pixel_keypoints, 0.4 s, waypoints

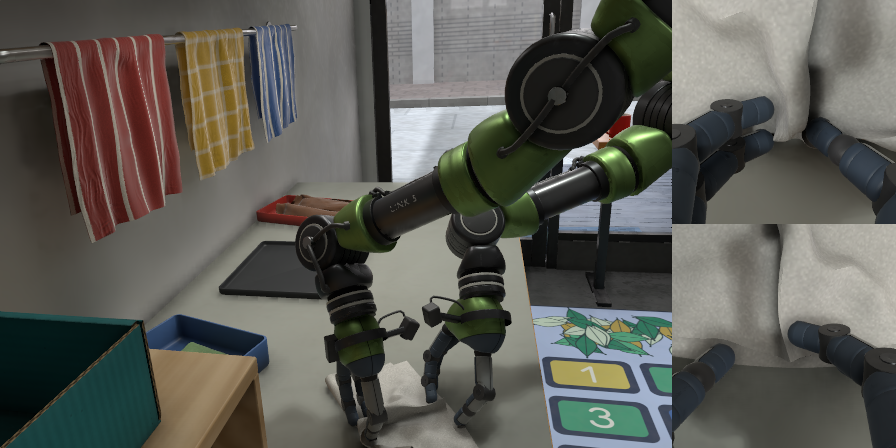R 148 237 797, -33 92 19, -42 -33 85, 49, tips 0 -40 146, 12 11 147, -12 40 147. L 38 256 769, 9 94 34, 32 30 -90, 19, tips 0 23 146, 12 -15 147, -12 -13 147. Base. Camera 515, -6 -94 -33

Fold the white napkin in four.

R640643502621780504594740499t500500500i500491500m500499500 L521672501531799510524781493t500493500i500508500m500509500 B500500500
